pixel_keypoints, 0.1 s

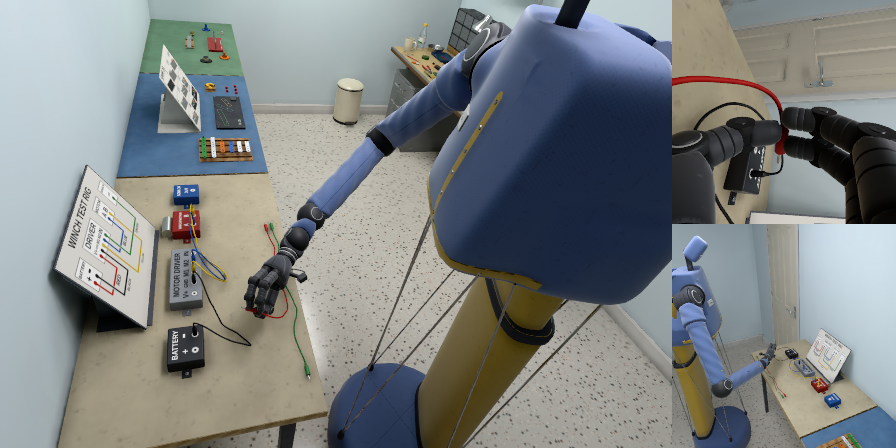R -212 227 1076, -35 68 -64, -7 -70 -71, 0, tips 0 -13 159, 15 7 160, -15 10 160. Base. Camera 1017, 13 -76 -64

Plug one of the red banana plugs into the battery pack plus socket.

R441590494414637488412629492t500516490i500488493m500487492 B500500500
